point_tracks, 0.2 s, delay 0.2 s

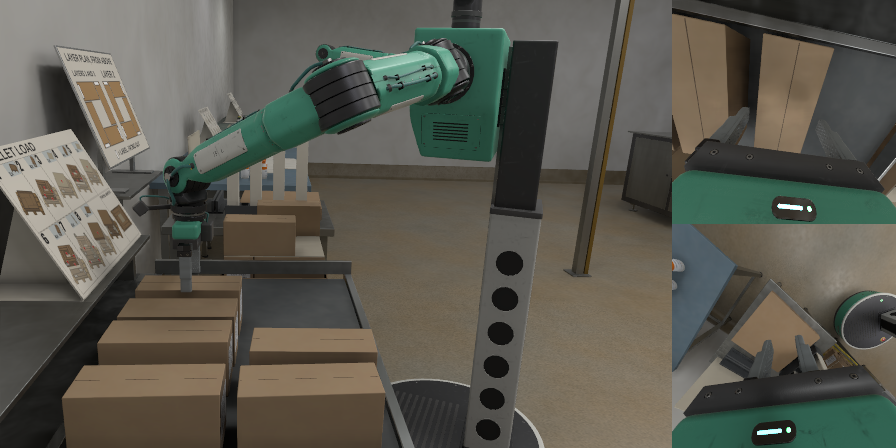R -49 -462 2151, -6 97 25, 84 18 -50, 33. L -294 105 1087, -4 97 25, -10 -26 96, 99. Base. Camera 1267, 4 -97 -26
0: (324.4, 76.6, 2.121)
1: (317.2, 107.1, 2.164)
2: (328.2, 108.1, 2.138)
10: (188.3, 217.4, 1.057)
11: (194.2, 265.0, 1.145)
12: (184.9, 285.8, 1.030)
base: (0.000, 0.000, 0.000)

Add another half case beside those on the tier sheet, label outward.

0: (324.4, 76.5, 2.121)
1: (317.2, 107.0, 2.164)
2: (328.2, 108.1, 2.138)
10: (188.5, 234.4, 1.065)
11: (194.7, 280.3, 1.153)
12: (185.4, 302.6, 1.039)
